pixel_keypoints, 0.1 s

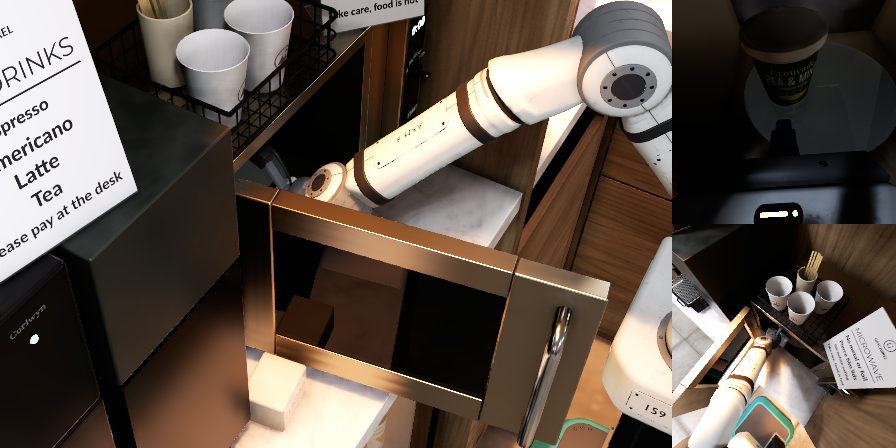R -152 7 1324, -70 18 69, 46 -62 63, 0. Camera 970, 3 -70 -71

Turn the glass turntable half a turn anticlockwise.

R471467517413495518420483518
